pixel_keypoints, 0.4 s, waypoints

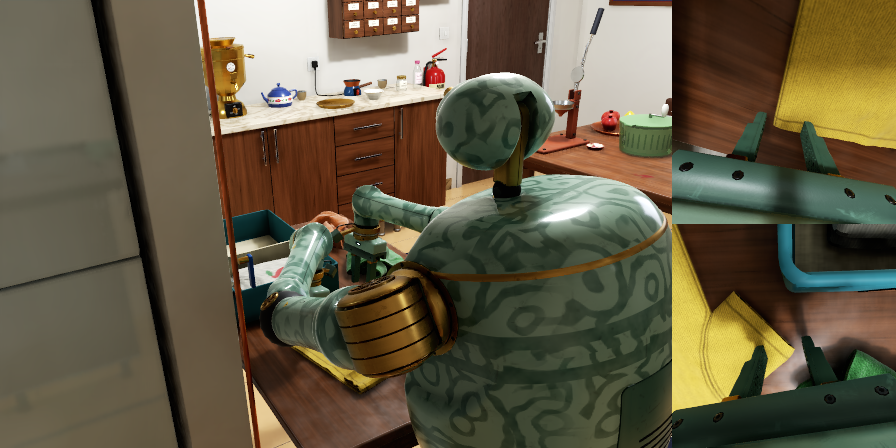R 68 146 1506, -5 95 30, -65 -26 72, 43. L -79 241 1283, -13 96 23, 64 26 -72, 43. Base. Camera 1520, -5 -92 -38

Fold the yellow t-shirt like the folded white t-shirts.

R528525503534596504517584503 L470597505473682505456664505 B500500500
